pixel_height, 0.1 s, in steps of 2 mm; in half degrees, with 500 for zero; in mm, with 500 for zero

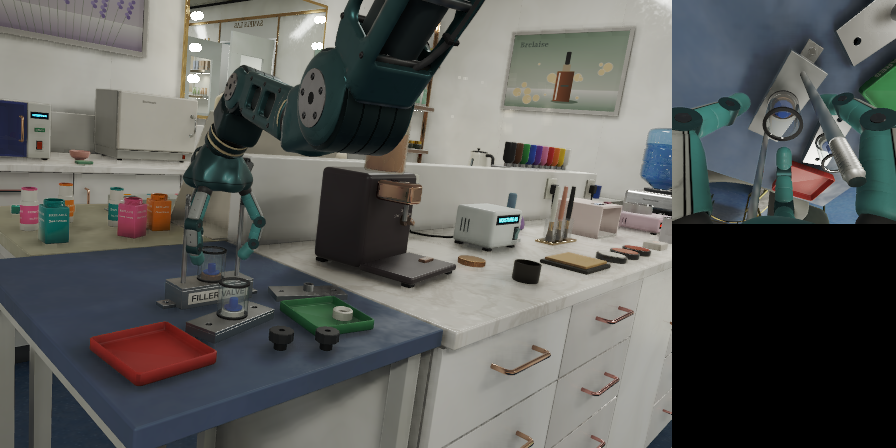R -164 201 795, 0 100 0, 70 0 -71, 75, tips 0 -47 152, 38 22 152, -40 23 153. Camera 1160, 2 18 98, 99 -11 0

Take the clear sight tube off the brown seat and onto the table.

R213251477500500500492t500505500i496498500m504497500
